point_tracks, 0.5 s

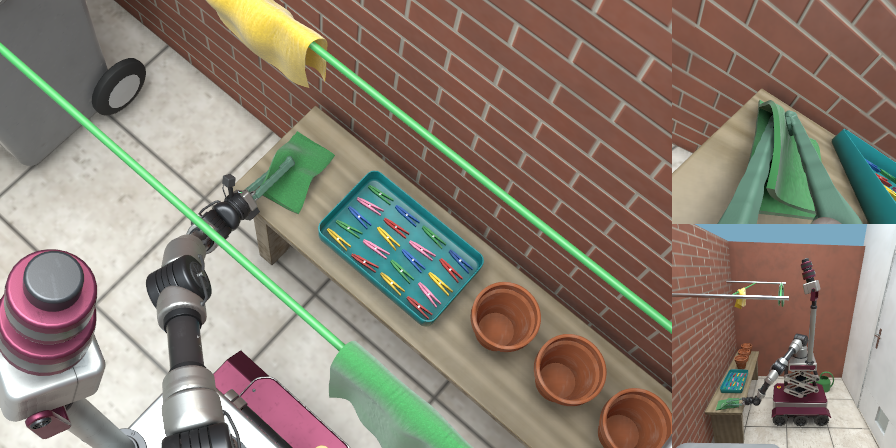R -124 -150 2319, 66 -63 41, 60 12 -79, 2. Camera 2602, 2 -36 -93
0: (251.3, 192.3, 2.270)
1: (282.5, 162.0, 2.328)
2: (287.5, 162.7, 2.310)

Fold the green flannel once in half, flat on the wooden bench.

0: (250.6, 191.7, 2.268)
1: (280.4, 161.1, 2.331)
2: (288.4, 162.1, 2.303)
